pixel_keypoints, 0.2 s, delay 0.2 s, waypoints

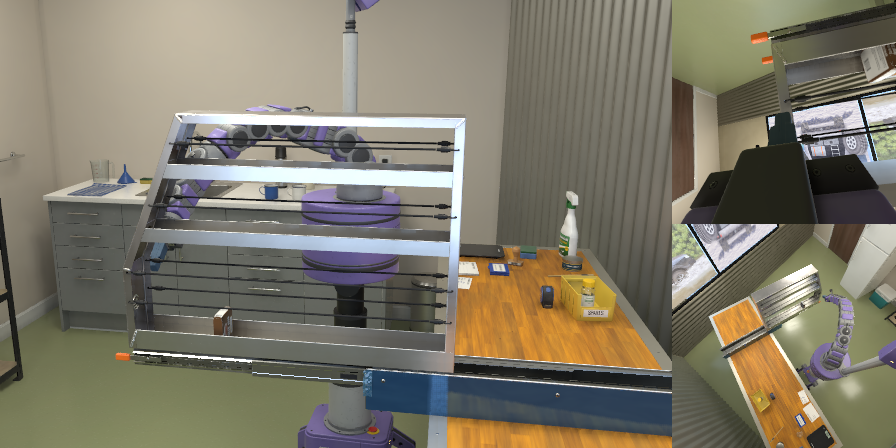R -476 107 1709, -14 78 -61, 99 5 -16, 0. Base. Camera 800, 0 -97 -25

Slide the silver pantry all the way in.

R310503478289555475299556474 B500500500
